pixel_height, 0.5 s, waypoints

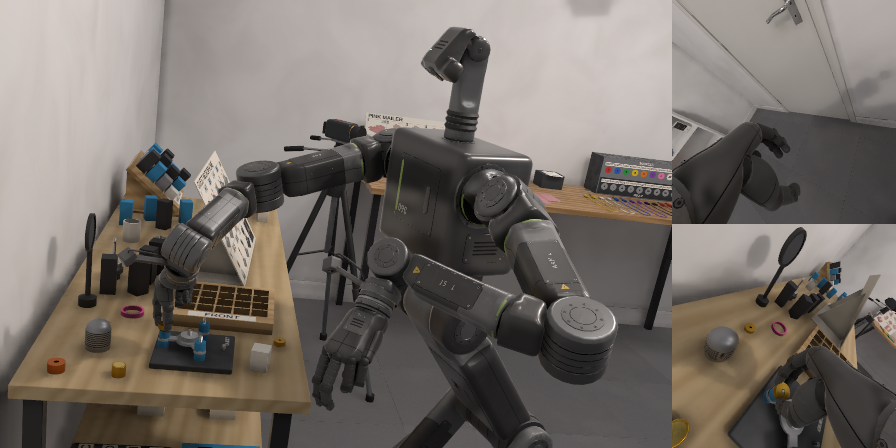R -260 624 1319, 0 100 -1, -32 0 95, 16, tips 9 32 123, 25 59 124, 6 65 125, -11 43 56, -22 42 51. L 77 557 1006, 0 100 0, 50 0 86, 45, tips 15 -17 124, 24 -77 126, 7 -76 126, -10 -40 66, -22 -39 60. Base. Camera 690, 4 27 96, 99 -14 0

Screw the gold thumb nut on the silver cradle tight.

R165319071500501500505t500498501i500503500m500503500r500500500l501499500 L335391133500500500501t500500500i500501499m500500499r500500500l500500500 B500500500
